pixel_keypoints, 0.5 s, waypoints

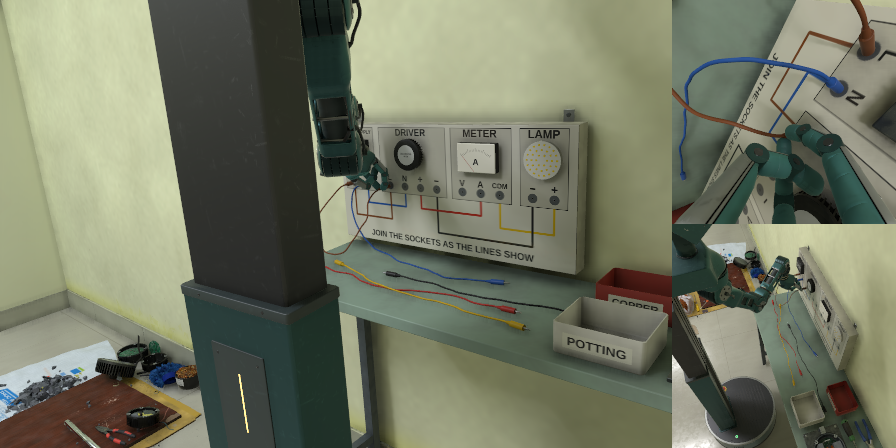R 112 -98 1518, 54 54 65, 43 -84 33, 17, tips 0 29 106, 9 5 154, -9 5 154. Base. Camera 1357, -9 -96 -26

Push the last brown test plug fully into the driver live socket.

R512404513539453500544433505t500500500i480488487m519489487 B500500500
